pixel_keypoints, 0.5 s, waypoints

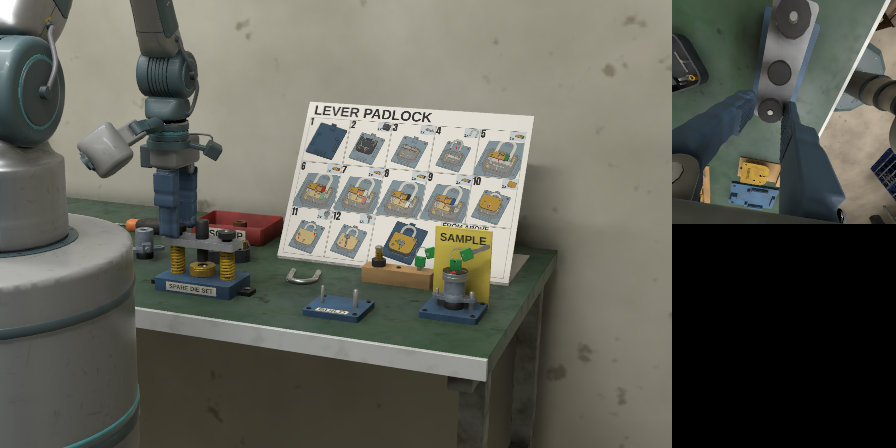R -265 7 1654, -1 97 25, -38 22 -90, 35. Base. Camera 518, 1 -97 -25

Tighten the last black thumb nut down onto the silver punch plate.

R346395503337500498359509506 B500500500
